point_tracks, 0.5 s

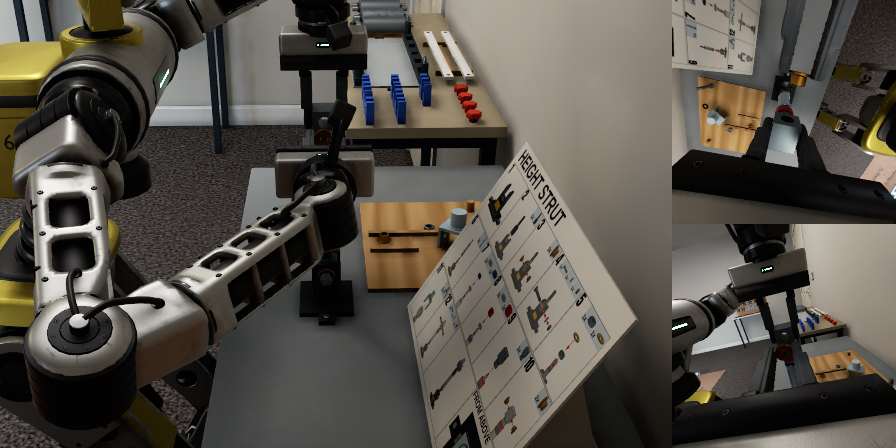R -15 -105 1018, -2 -46 89, 100 -2 1, 23. L -15 -142 1090, 1 89 46, -100 1 -1, 32. Base. Camera 669, 0 -89 -46
0: (323.8, 178.7, 0.912)
1: (306.0, 139.3, 1.018)
2: (340.4, 138.8, 1.019)
10: (322.2, 28.5, 1.035)
11: (304.2, 117.8, 1.090)
12: (342.8, 117.3, 1.090)
base: (0.000, 0.000, 0.000)

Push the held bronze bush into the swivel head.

0: (324.6, 178.2, 0.912)
1: (315.8, 138.7, 1.018)
2: (332.0, 138.5, 1.018)
10: (323.1, 26.2, 1.033)
11: (316.2, 115.5, 1.088)
12: (331.3, 115.4, 1.089)
